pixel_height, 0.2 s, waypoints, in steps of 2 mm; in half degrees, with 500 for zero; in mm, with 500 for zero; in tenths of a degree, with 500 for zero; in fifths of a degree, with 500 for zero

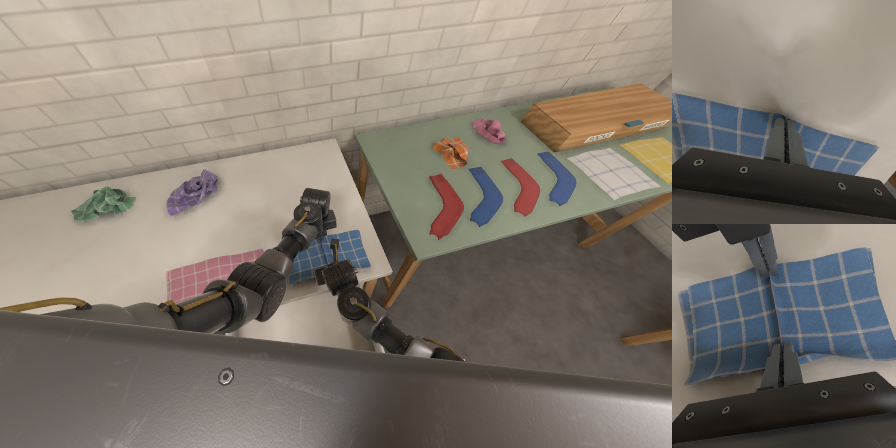R -21 781 328, -15 86 48, 96 0 29, 3. L -57 784 450, 0 100 0, 96 -1 29, 2. Base. Head 6 57. Camera 1597, 0 84 54, 100 0 0

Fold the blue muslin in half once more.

R329268406499500500503 L319237404500500500503 E500500
